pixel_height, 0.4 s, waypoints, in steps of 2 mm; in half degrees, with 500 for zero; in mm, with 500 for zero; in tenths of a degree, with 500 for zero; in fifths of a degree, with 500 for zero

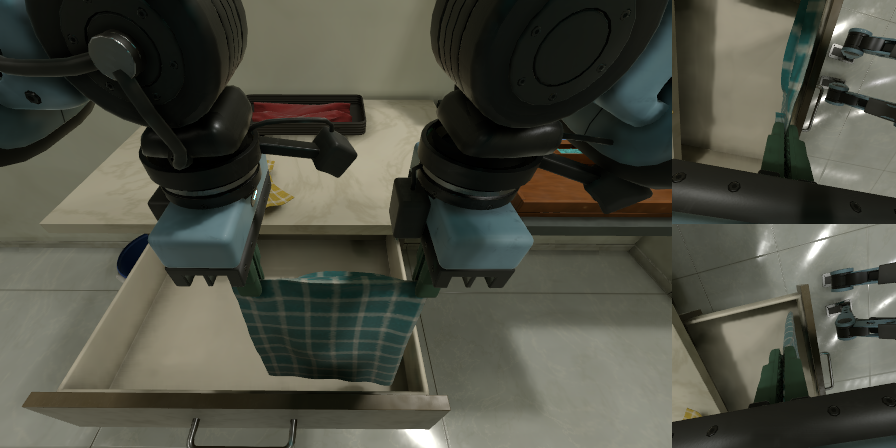R 89 238 161, 1 100 0, -1 0 -100, 4. L -84 240 162, -1 100 0, 0 0 -100, 3. Base. Head 0 45. Camera 1201, 0 71 71, 100 0 0

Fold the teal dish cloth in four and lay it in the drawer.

R421305463500500500501 L256304463500500500501 B500500500
